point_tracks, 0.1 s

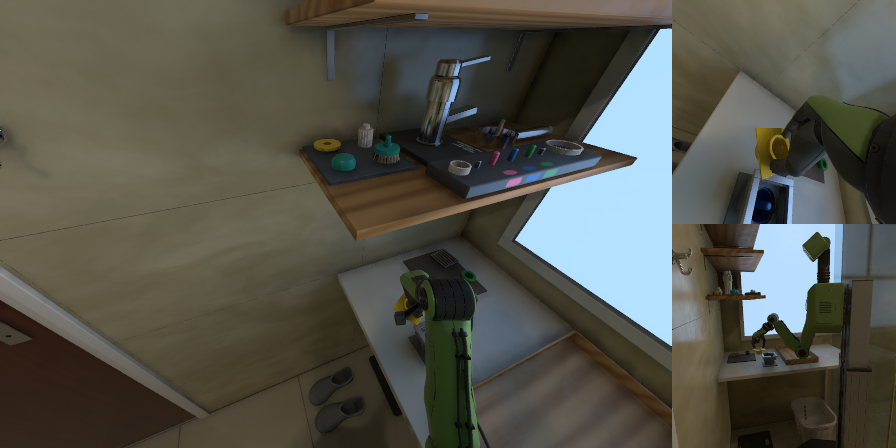R 198 206 585, 21 73 65, -14 -63 76, 26, tips 16 17 124, 15 72 125, 7 44 67, -10 41 60. Base. Camera 680, 0 -78 -63
0: (411.4, 275.2, 0.507)
1: (414.6, 310.2, 0.567)
2: (407.6, 294.5, 0.602)
3: (0.016, 0.017, 0.124)
4: (0.015, 0.072, 0.125)
5: (0.007, 0.044, 0.067)
6: (-0.010, 0.041, 0.060)
base: (0.000, 0.000, 0.000)

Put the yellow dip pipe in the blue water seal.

0: (424.8, 279.0, 0.501)
1: (424.7, 313.3, 0.563)
2: (421.2, 302.5, 0.586)
3: (0.016, 0.023, 0.123)
4: (0.016, 0.066, 0.124)
5: (0.007, 0.044, 0.068)
